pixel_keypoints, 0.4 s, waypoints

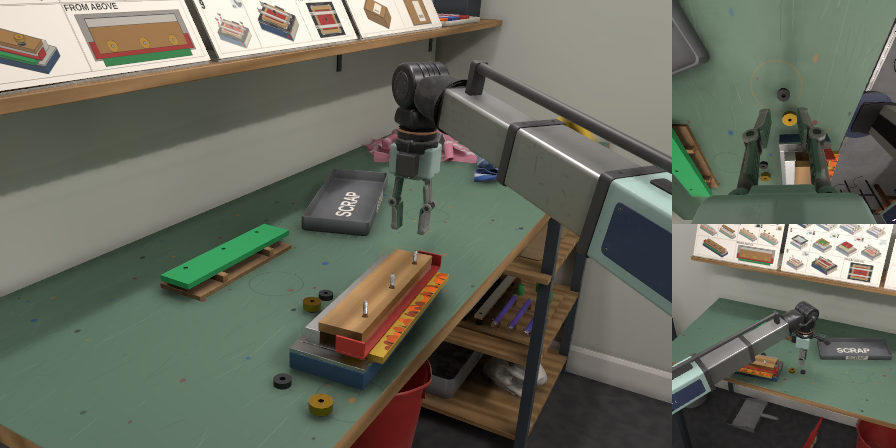R 124 -4 1118, -3 93 36, 90 19 -40, 34. Base. Camera 469, 3 -93 -36

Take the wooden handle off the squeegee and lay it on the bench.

R571371403543479411588492402 B500500500
